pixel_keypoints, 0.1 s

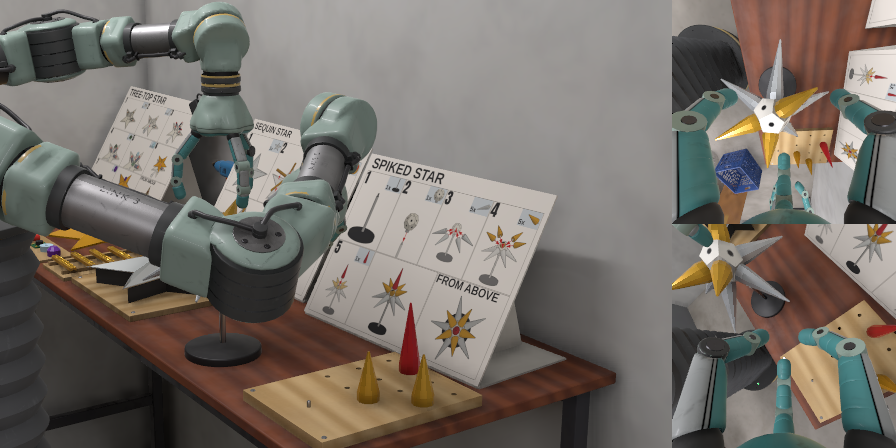R -56 34 1491, -25 64 72, 75 61 -28, 39, tips 0 -28 146, 24 14 146, -24 14 147. L -173 -52 1658, 0 97 25, 48 -22 85, 113, tips 0 65 147, 56 -32 147, -55 -32 147. Base. Camera 595, 0 -97 -25

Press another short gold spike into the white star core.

R508459499479560486515590474t500500500i499500500m500500500 L386338480388441487387472473t500500501i500500500m499500500 B500500500
